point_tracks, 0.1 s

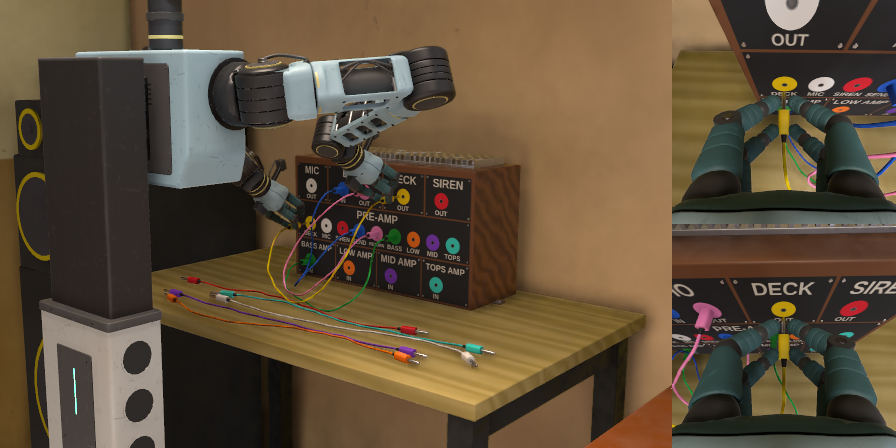R 109 -73 1878, 55 45 70, 75 12 -66, 6, tips 19 -11 131, 19 11 131, -19 12 131, -19 -13 131. L -103 -15 2083, 52 52 68, 75 12 -65, 6, tips 19 11 131, 19 -11 131, -19 -12 131, -19 12 131. Base. Camera 511, 0 -98 -18
0: (355.9, 161.6, 1.794)
1: (380.3, 189.0, 1.887)
2: (389.8, 190.1, 1.870)
3: (0.019, -0.011, 0.131)
4: (0.019, 0.011, 0.131)
5: (-0.019, 0.012, 0.131)
6: (-0.019, -0.013, 0.131)
10: (263.6, 189.9, 2.001)
11: (296.1, 217.5, 2.074)
12: (288.3, 216.3, 2.091)
13: (0.019, 0.011, 0.131)
14: (0.019, -0.011, 0.131)
15: (-0.019, -0.012, 0.131)
16: (-0.019, 0.012, 0.131)
base: (0.000, 0.000, 0.000)

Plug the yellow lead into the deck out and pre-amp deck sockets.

0: (358.9, 161.8, 1.803)
1: (383.2, 189.7, 1.895)
2: (392.6, 190.8, 1.878)
5: (-0.019, -0.004, 0.124)
6: (-0.019, 0.003, 0.125)
10: (266.6, 190.1, 2.009)
11: (298.9, 217.7, 2.082)
12: (291.4, 216.5, 2.099)
15: (-0.019, 0.003, 0.125)
16: (-0.019, -0.004, 0.124)
